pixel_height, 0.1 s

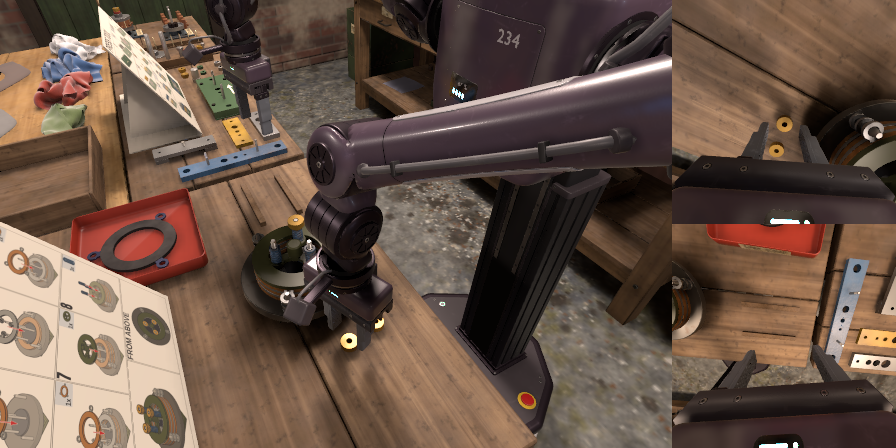R -176 365 729, 0 100 0, -60 1 80, 80. L -4 493 326, 0 100 0, -75 0 66, 43. Base. Camera 537, -3 66 75, 100 5 0

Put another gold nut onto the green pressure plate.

R255119172 L348330041500500500500
